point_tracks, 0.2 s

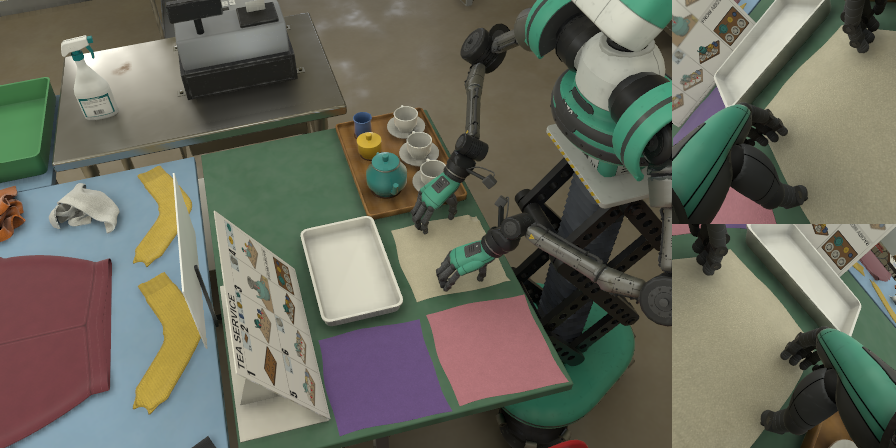R 265 -4 1698, 9 68 73, -88 40 -26, 68, tips 15 5 124, 21 88 125, 4 88 125, -13 89 122, -27 88 110. L 306 129 1568, 8 68 73, 100 -3 -8, 67, tips 15 -6 124, 21 -88 126, 4 -88 126, -13 -89 122, -27 -91 109. Base. Camera 1282, -7 -68 -73
0: (437.8, 188.3, 1.611)
1: (450.7, 214.7, 1.710)
2: (422.4, 228.1, 1.687)
3: (0.015, 0.005, 0.124)
4: (0.021, 0.088, 0.125)
5: (0.004, 0.088, 0.125)
6: (-0.013, 0.089, 0.122)
7: (-0.027, 0.088, 0.110)
10: (465.1, 243.7, 1.481)
11: (480.1, 276.1, 1.565)
12: (443.5, 276.8, 1.572)
13: (0.015, -0.006, 0.124)
14: (0.021, -0.088, 0.126)
15: (0.004, -0.088, 0.126)
16: (-0.013, -0.089, 0.122)
17: (-0.027, -0.091, 0.109)
base: (0.000, 0.000, 0.000)

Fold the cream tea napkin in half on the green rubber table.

0: (437.7, 189.6, 1.614)
1: (450.5, 215.9, 1.713)
2: (422.3, 229.2, 1.690)
5: (0.004, 0.089, 0.125)
7: (-0.028, 0.091, 0.109)
10: (465.0, 244.9, 1.484)
11: (480.0, 277.2, 1.568)
12: (443.3, 277.9, 1.575)
17: (-0.028, -0.091, 0.109)
